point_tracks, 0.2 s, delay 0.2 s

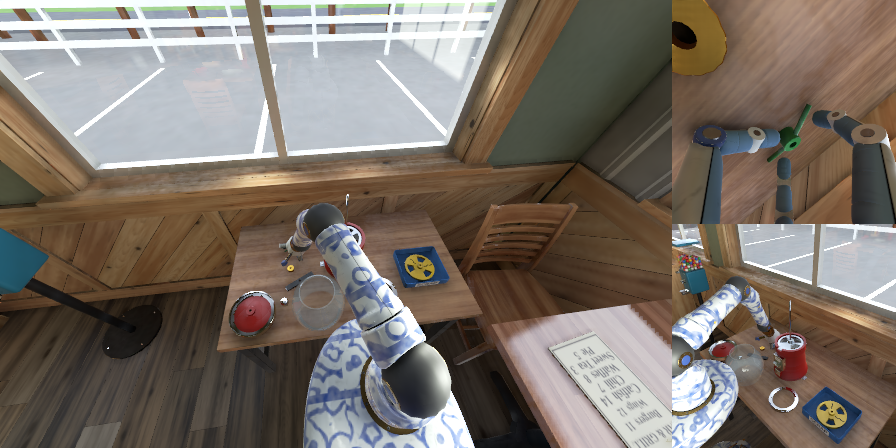R -198 115 1063, -28 20 94, -42 -91 6, 52, tips 0 -14 132, 38 22 146, -38 22 146. Base. Head -7 49. Camera 882, 0 -66 -75
0: (296.2, 244.6, 0.951)
1: (296.3, 254.2, 1.061)
2: (290.1, 240.4, 1.066)
3: (0.000, -0.014, 0.132)
4: (0.038, 0.022, 0.146)
5: (-0.038, 0.022, 0.146)
base: (0.000, 0.000, 0.000)
head: (-0.121, 0.849)

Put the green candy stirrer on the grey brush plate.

0: (295.3, 243.4, 0.952)
1: (295.6, 253.4, 1.062)
2: (289.3, 239.4, 1.067)
3: (0.000, -0.015, 0.133)
4: (0.039, 0.023, 0.146)
5: (-0.039, 0.022, 0.146)
